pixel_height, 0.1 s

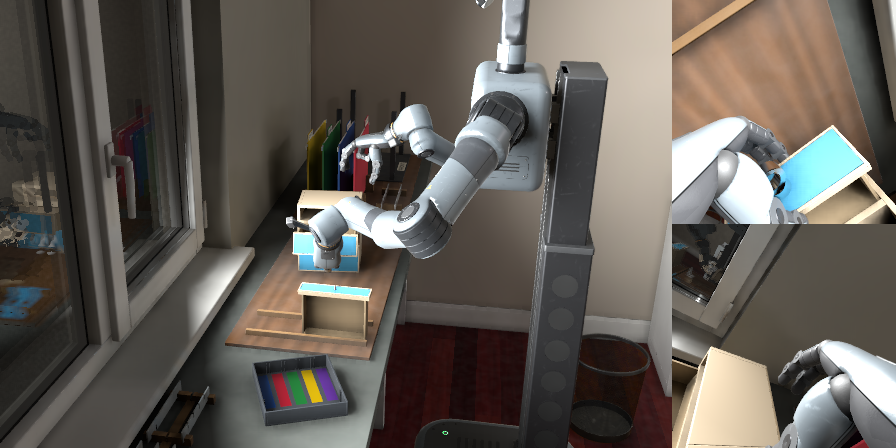R 65 690 2091, -24 96 12, -82 -27 50, 70, tips 17 3 123, 27 90 125, 6 90 124, -13 40 67. L -25 829 1919, 5 10 99, 1 -99 10, 51, tips 16 -14 123, 27 -82 125, 6 -82 124, -14 -43 56. Base. Camera 967, 0 37 93, 100 -1 0

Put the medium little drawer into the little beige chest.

R358171277500500500501t500500500i500500500m500500500r500500500 L324244137503500500485t504461488i498522496m500521494r500500500 B500500500
